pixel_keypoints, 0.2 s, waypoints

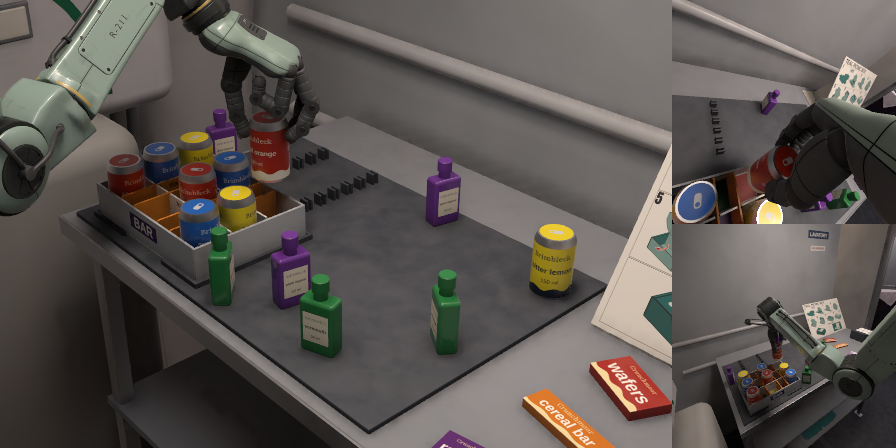R -90 -132 1293, 1 87 48, 100 3 -6, 45, tips 19 22 149, 31 86 150, 8 87 150, -13 51 67. Camera 1556, -1 -87 -49

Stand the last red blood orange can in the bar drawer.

R430248508415373508452375509t501516498i499492499m500492498r500499501
